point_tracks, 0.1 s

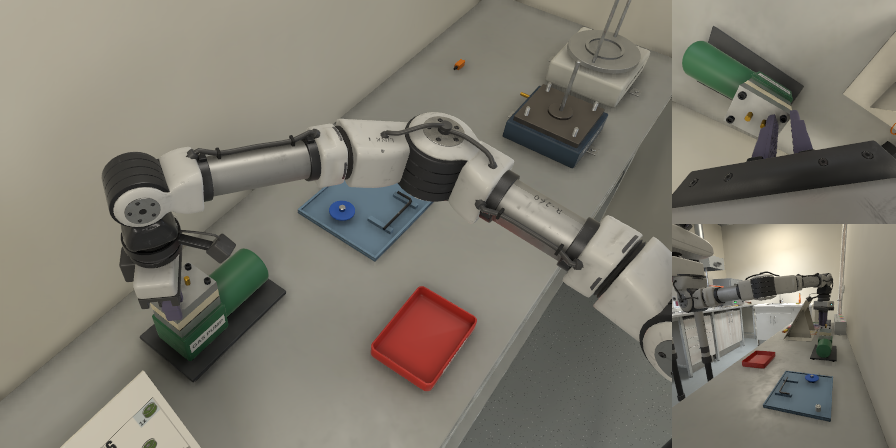R -222 109 858, -1 66 75, 13 75 -65, 18. Base. Camera 866, 3 -66 -75
0: (154.9, 247.7, 0.767)
1: (173.4, 291.4, 0.870)
2: (172.2, 314.7, 0.845)
base: (0.000, 0.000, 0.000)

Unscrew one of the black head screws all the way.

0: (155.0, 247.5, 0.768)
1: (173.9, 289.8, 0.872)
2: (172.3, 316.2, 0.844)
